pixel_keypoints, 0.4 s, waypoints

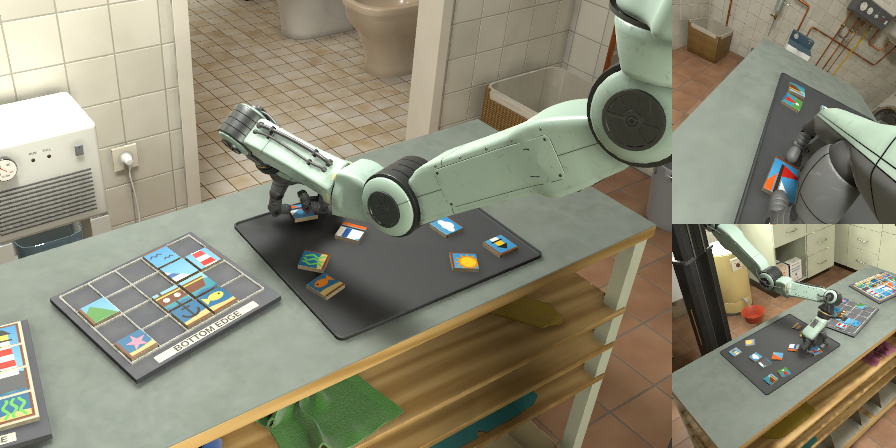R -68 -24 1571, -8 75 65, 93 -18 32, 25, tips 22 26 129, 23 86 131, 8 52 87, -13 48 77. Base. Camera 891, 4 -82 -57

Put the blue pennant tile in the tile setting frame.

R459394482448471482463466482t500507498i501491497m500500494r500500495 B500500500
